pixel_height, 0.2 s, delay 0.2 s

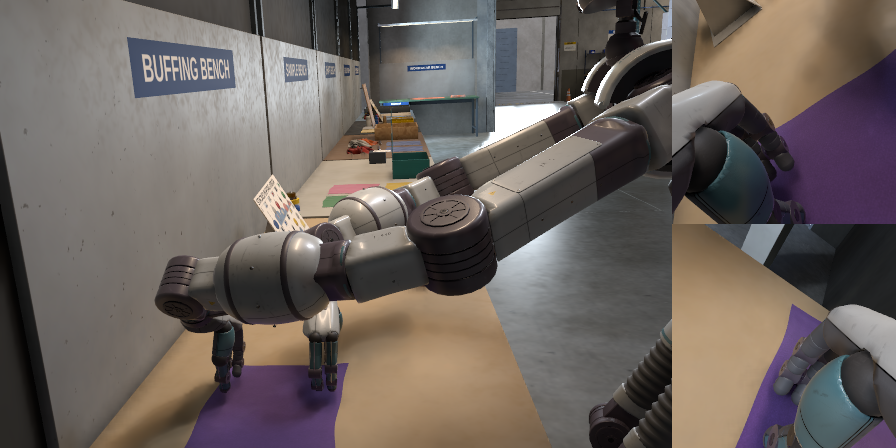R -44 554 1039, 0 100 -1, -9 -1 -100, 33, tips 21 32 153, 30 84 155, 6 85 155. L -237 551 1051, -1 100 0, -10 0 -99, 33, tips 21 -31 153, 30 -85 155, 6 -85 155. Base. Camera 586, -1 24 97, 100 5 0

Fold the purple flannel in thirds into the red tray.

R328380018t500500500 L228380021500500500499t500500500i500501500m500501500 B500500500
